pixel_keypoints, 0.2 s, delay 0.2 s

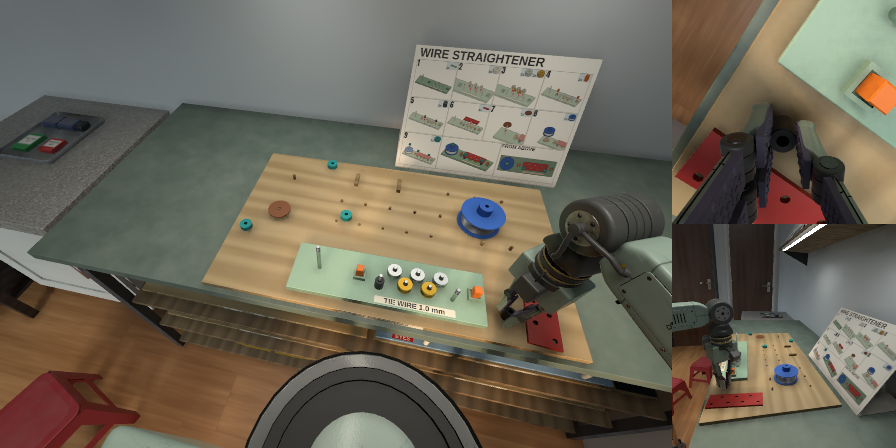R 316 155 537, 0 63 77, -40 -71 58, 16. Base. Camera 1316, 0 -63 -77

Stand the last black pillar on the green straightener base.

R714549425680618441669595437 B500500500
